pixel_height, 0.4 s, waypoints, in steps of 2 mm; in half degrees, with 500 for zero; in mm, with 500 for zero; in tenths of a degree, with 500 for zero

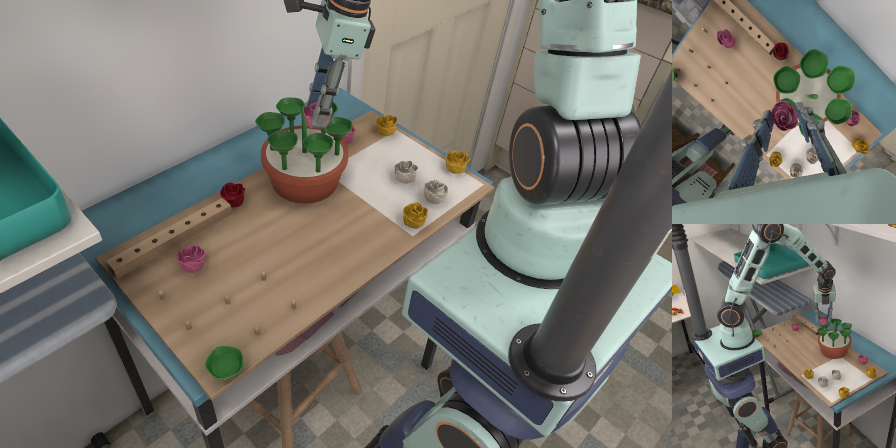R -12 569 838, -23 97 -4, -19 0 98, 41. Base. Camera 1586, 2 72 70, 100 -3 0

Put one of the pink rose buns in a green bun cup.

R318107507500500501498 B500500500
